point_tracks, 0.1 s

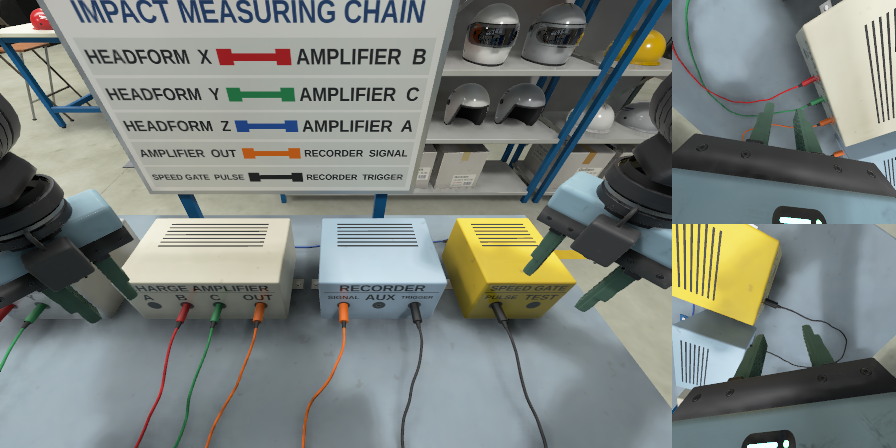R 271 70 329, -1 72 70, 59 57 -58, 50. L -268 89 320, 0 73 69, 65 -52 55, 29. Base. Head 0 44. Camera 468, 0 -73 -69
0: (636.2, 204.7, 0.246)
1: (529.8, 261.7, 0.350)
2: (592.0, 301.9, 0.309)
10: (28.4, 224.7, 0.237)
11: (129.3, 285.3, 0.333)
12: (83.1, 313.1, 0.306)
base: (0.000, 0.000, 0.000)
head: (0.000, 0.759)

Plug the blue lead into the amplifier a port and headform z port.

0: (605.9, 168.1, 0.277)
1: (510.8, 223.5, 0.391)
2: (579.9, 272.1, 0.331)
10: (29.5, 224.4, 0.238)
11: (129.8, 285.0, 0.334)
12: (83.8, 312.7, 0.307)
